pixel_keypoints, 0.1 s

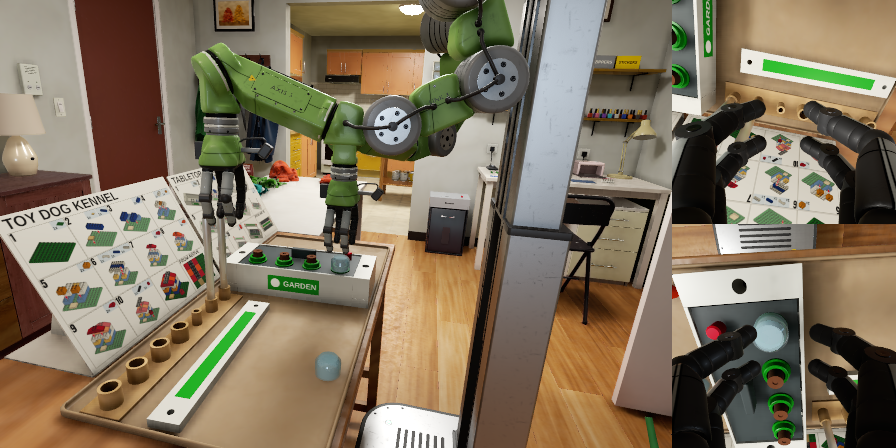R 12 43 904, -3 96 28, -26 26 -93, 45, tips 19 -31 146, 18 30 146, -18 31 147, -18 -31 147. L -209 -17 735, -3 96 28, -3 28 -96, 32, tips 19 24 147, 18 -24 147, -18 -24 147, -18 24 147. Base. Camera 453, 3 -96 -29

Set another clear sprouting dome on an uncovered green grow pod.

R506452494507520498501535491t500500500i500500500m500500500r500500499 L386390492385491496393482489t500500500i500499500m500500500r500499500 B490538501
